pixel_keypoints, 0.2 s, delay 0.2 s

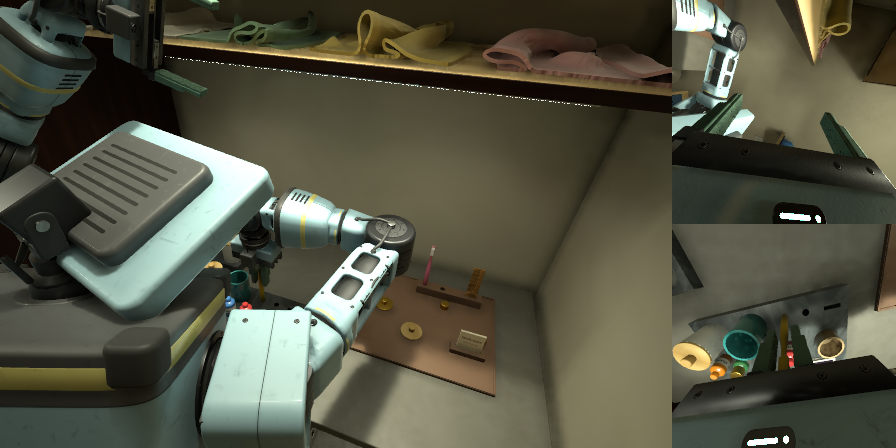R -192 140 895, -3 81 58, 93 23 -28, 20. L -192 -250 504, 91 40 2, 34 -75 -57, 110. Base. Camera 734, 3 -82 -57

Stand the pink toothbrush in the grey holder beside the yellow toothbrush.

R419521495415573497432581494 L289187501 B500500500
